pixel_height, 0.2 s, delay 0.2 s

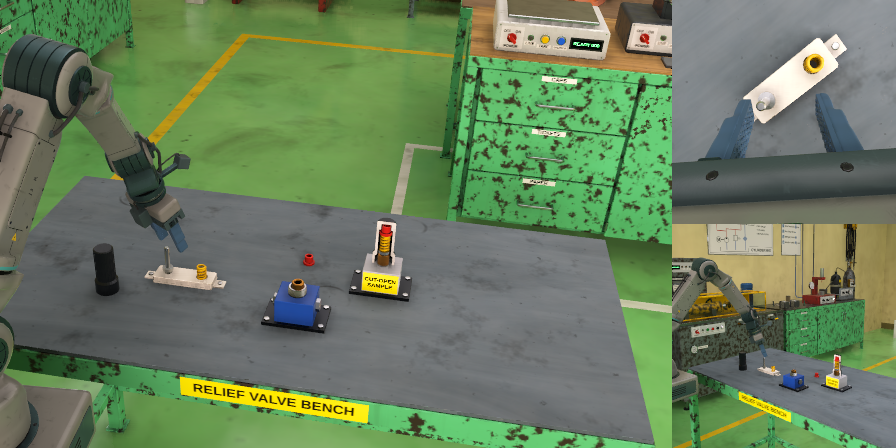R -287 847 1353, 24 94 25, 73 0 -68, 53. Camera 955, 2 51 86, 100 -5 0

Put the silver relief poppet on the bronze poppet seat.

R169239102500500501487
